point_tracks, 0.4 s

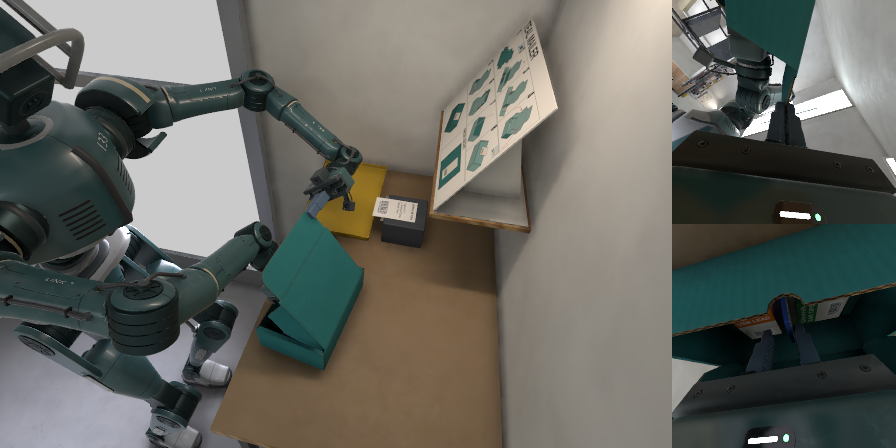R -56 184 909, 54 73 42, 39 -66 64, 30. L -55 -23 871, -40 64 -65, 70 -24 -67, 2. Base. Camera 1637, 0 -70 -72
0: (278.2, 268.2, 0.858)
1: (305.3, 313.4, 0.892)
2: (314.9, 295.7, 0.925)
10: (332.1, 180.4, 0.949)
11: (312.9, 210.8, 0.863)
12: (306.2, 213.5, 0.878)
base: (0.000, 0.000, 0.000)

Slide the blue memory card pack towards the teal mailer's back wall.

0: (274.2, 269.2, 0.850)
1: (299.2, 319.2, 0.876)
2: (313.7, 293.0, 0.924)
10: (332.0, 180.4, 0.949)
11: (313.3, 210.9, 0.863)
12: (306.1, 213.7, 0.879)
